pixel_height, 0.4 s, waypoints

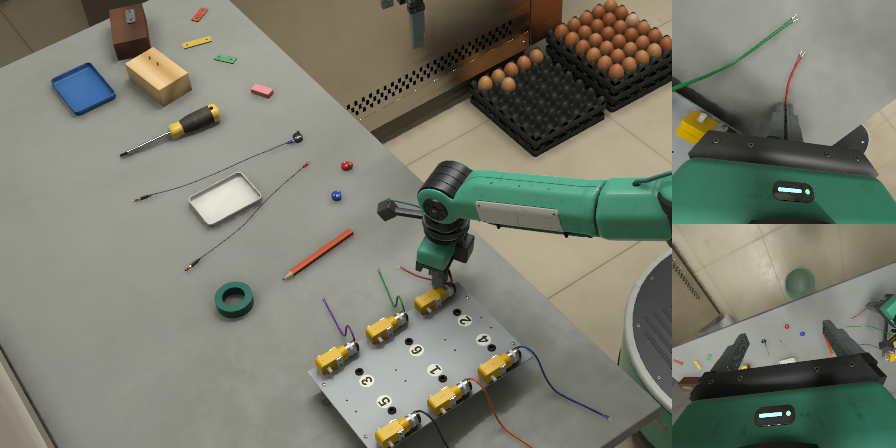R -14 1115 1468, 0 100 0, 38 0 -93, 110. L 17 1389 1150, -9 99 5, 43 0 90, 2. Camera 1402, -8 73 68, 99 11 0

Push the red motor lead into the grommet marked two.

R401019286500500500500 L439276016500500500498
